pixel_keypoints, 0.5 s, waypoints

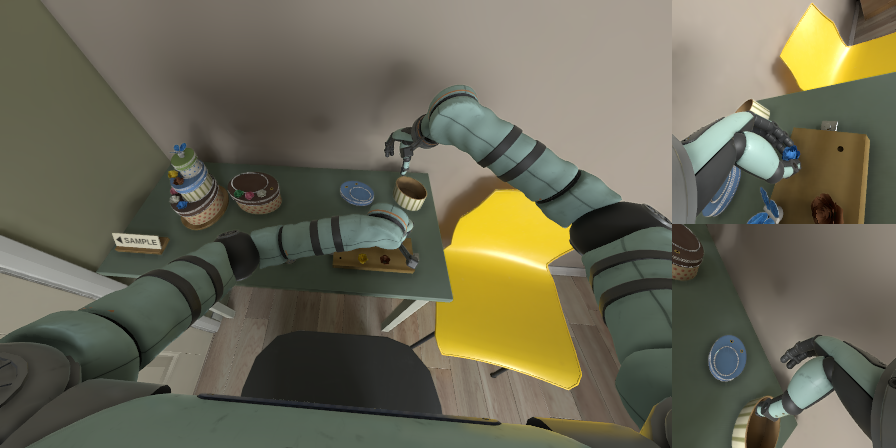R 154 -159 574, 1 54 84, -36 -78 51, 60, tips 13 3 105, 18 75 105, 3 76 105. L 165 46 605, 1 55 84, -65 64 -41, 17, tips 13 -26 104, 19 -55 105, 5 -55 105. Base. Head 4 51. Camera 569, -1 -54 -84

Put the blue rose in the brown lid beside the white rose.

R571341500568423497550391503t501500500i500500500m500500500 L572463424557512442561503432t502486496i499508498m500507498 B500500500
